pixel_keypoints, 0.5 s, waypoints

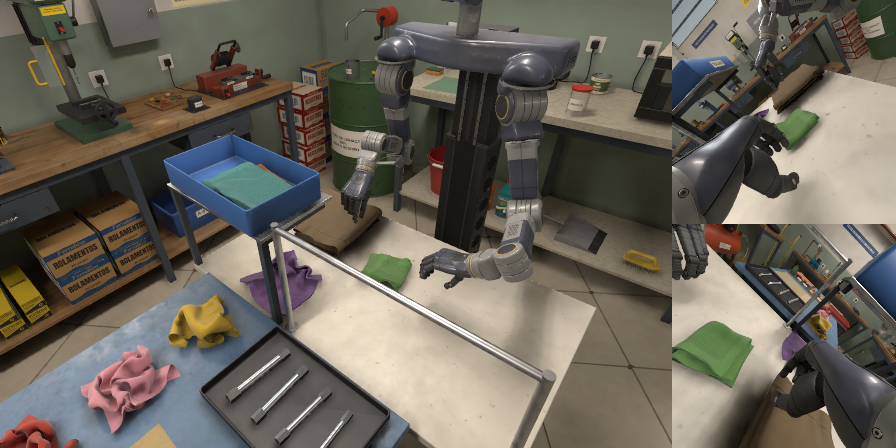R 71 -22 1242, -2 88 48, -49 41 -77, 12, tips 15 28 125, 15 66 125, 6 43 74, -10 40 66, -21 39 60. L 277 144 1065, -18 66 73, 71 60 -37, 41, tips 15 -19 124, 21 -75 125, 4 -76 125, -13 -76 122, -28 -78 109. Base. Camera 845, -5 -81 -58

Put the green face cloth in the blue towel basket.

R524435500t500499500i500500500m500500500r500500500l500500500 L579516609575565598558553589t500499500i500501500m500503500r500502500l500502500 B500500500
